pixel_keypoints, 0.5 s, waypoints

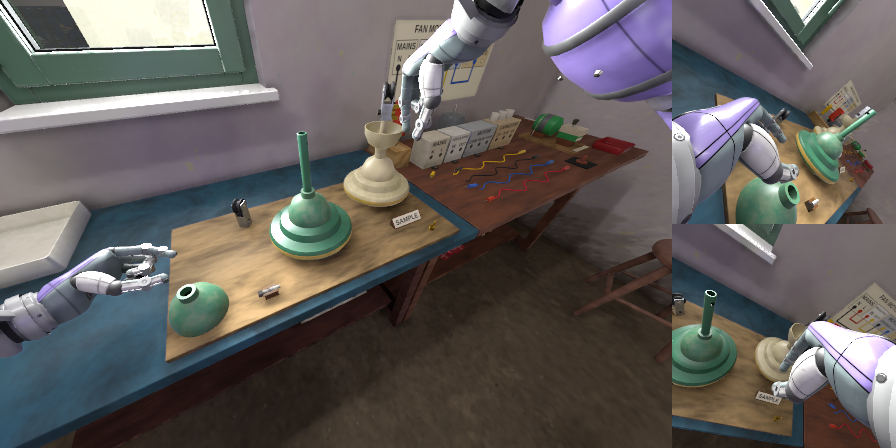R 126 -159 369, 0 74 67, -26 -64 72, 9, tips 15 30 124, 15 64 125, 6 44 74, -10 40 66. L -298 73 387, 94 -1 35, 27 64 -72, 23, tips 15 -20 124, 15 -74 125, 7 -44 74, -10 -40 66. Base. Camera 421, 0 -74 -67

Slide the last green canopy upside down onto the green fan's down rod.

R597211498580361494570350503t500499501i500501500m500500499r500500500 L219614448314615454322586448t500500500i500500500m500500499r500500500 B500500500
